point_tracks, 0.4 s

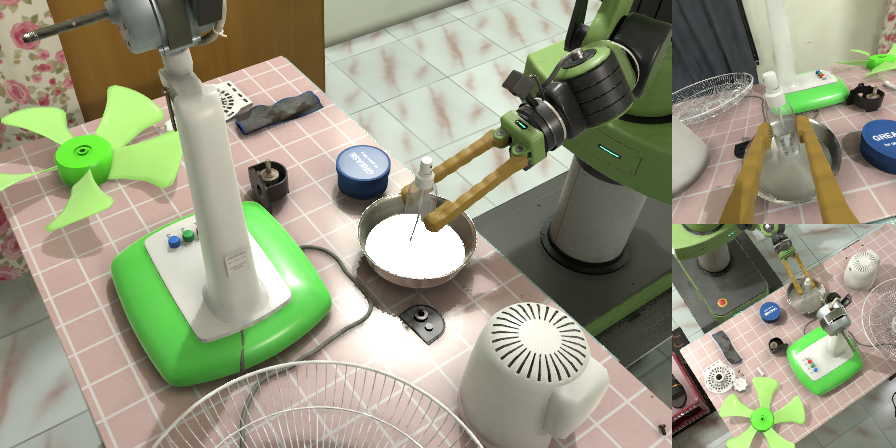R 108 -22 794, -82 57 -7, -49 -63 60, 33. Camera 643, 0 -69 -72
0: (504.0, 148.9, 0.802)
1: (437.1, 218.6, 0.778)
2: (411.9, 191.5, 0.810)

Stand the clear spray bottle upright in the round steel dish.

0: (503.7, 149.6, 0.803)
1: (443.6, 226.8, 0.771)
2: (405.6, 185.7, 0.819)
